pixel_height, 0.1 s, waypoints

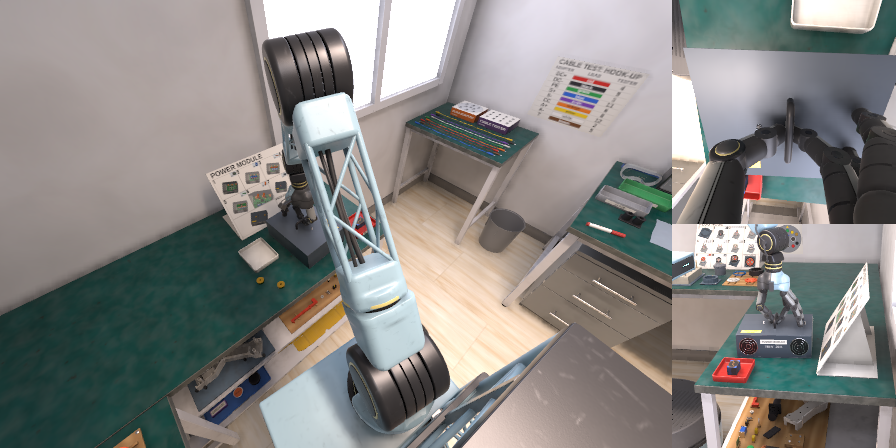R -123 752 732, 2 100 -2, -71 3 70, 0, tips 0 -7 173, 30 96 175, 0 10 178, -30 96 175. Camera 862, 0 73 69, 100 0 0

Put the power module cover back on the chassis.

R304219111500500501500t500498500i500501500m500502500r500501500
